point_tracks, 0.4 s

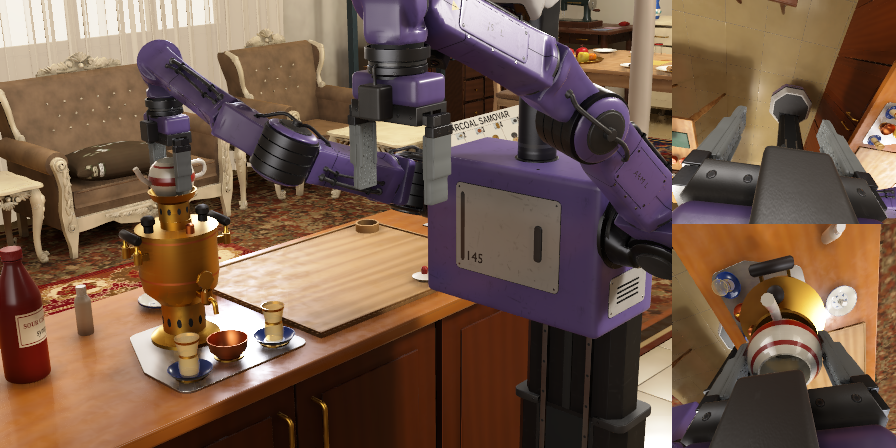R -302 -81 1784, 4 96 29, -58 -22 79, 86. L 70 -44 1068, 4 96 29, -70 -19 69, 94. Base. Camera 1684, -3 -96 -29
0: (164.9, 114.1, 1.749)
1: (183.8, 184.0, 1.743)
2: (158.1, 173.6, 1.826)
10: (396.7, 73.9, 1.033)
11: (361.4, 175.2, 1.108)
12: (438.3, 191.6, 1.028)
base: (0.000, 0.000, 0.000)

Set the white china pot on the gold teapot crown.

0: (165.6, 118.3, 1.752)
1: (183.8, 187.8, 1.747)
2: (159.3, 177.8, 1.826)
10: (396.7, 74.0, 1.033)
11: (361.4, 175.3, 1.107)
12: (438.3, 191.7, 1.028)
